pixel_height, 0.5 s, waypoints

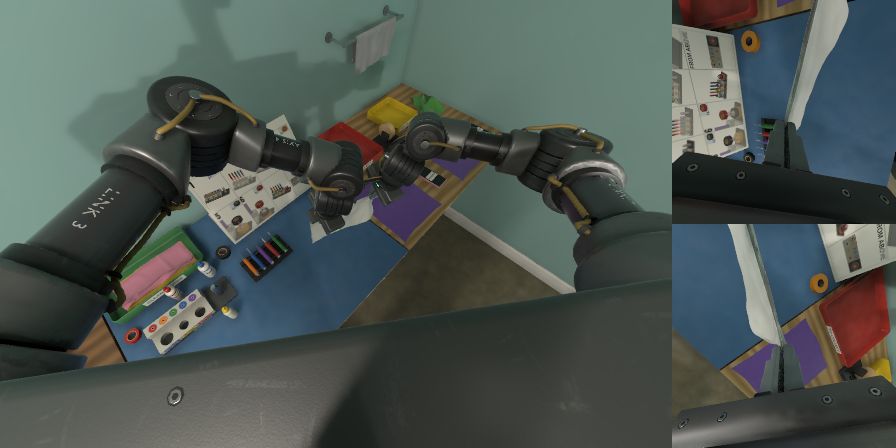R 111 603 465, -18 93 33, -45 -38 81, 3. L -42 604 379, -18 93 33, 45 38 -81, 3. Camera 844, 0 86 51, 100 0 0

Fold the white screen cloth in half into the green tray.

R349191241500486500502 L300220241500486500499
